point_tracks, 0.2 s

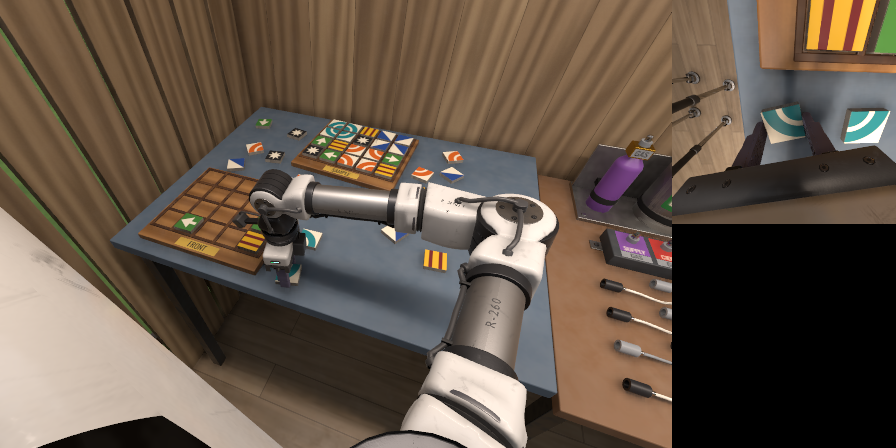R -105 102 715, 0 69 73, 10 -72 68, 50. Base. Head 34 46. Camera 603, 0 -70 -72
0: (280.1, 233.4, 0.628)
1: (283.6, 283.4, 0.691)
2: (289.9, 257.1, 0.739)
base: (0.000, 0.000, 0.000)
head: (0.586, 0.800)

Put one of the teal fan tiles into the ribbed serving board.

0: (280.1, 233.4, 0.628)
1: (284.1, 281.4, 0.695)
2: (289.4, 259.0, 0.735)
